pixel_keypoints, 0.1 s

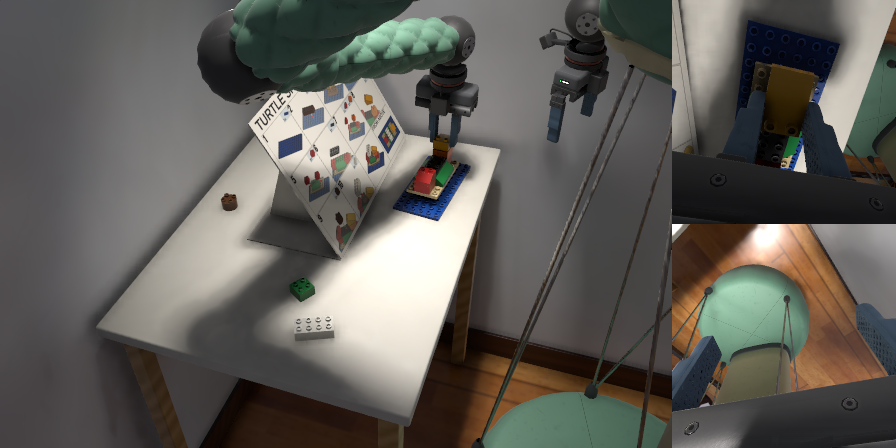R 440 -192 1270, 5 76 64, 70 -48 52, 110. L 216 -173 1358, 4 76 65, 89 27 -37, 30. Base. Camera 1548, -5 -76 -65

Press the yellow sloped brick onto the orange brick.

R744259500713368500749326500 L610298505611378509601375501 B500500500
